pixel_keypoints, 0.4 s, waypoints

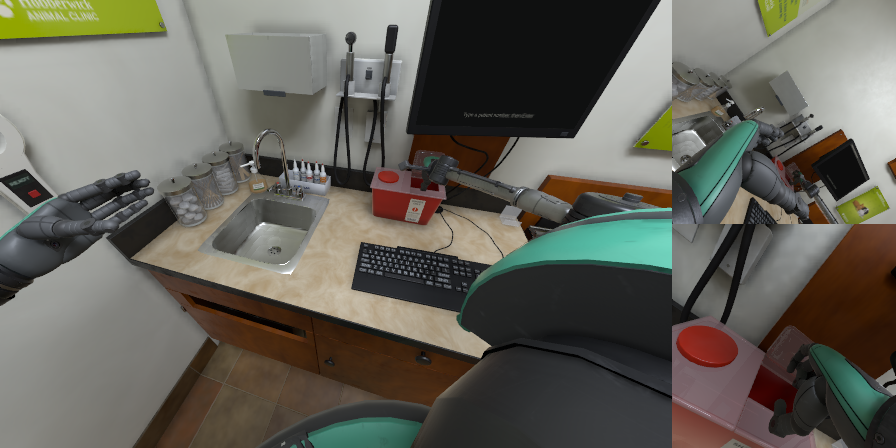R 316 -160 813, 10 40 91, 25 -90 36, 26, tips 15 18 106, 16 76 108, 6 43 73, -10 41 64, -22 40 57. L -305 -34 320, 94 -33 14, 33 65 -69, 96, tips 15 12 123, 21 -106 124, 4 -106 125, -13 -107 122, -28 -104 102. Camera 607, 1 -74 -68

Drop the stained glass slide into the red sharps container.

R600408399588453409590432417t501498500i500501500m500500501r500500502l501499502 L193504498
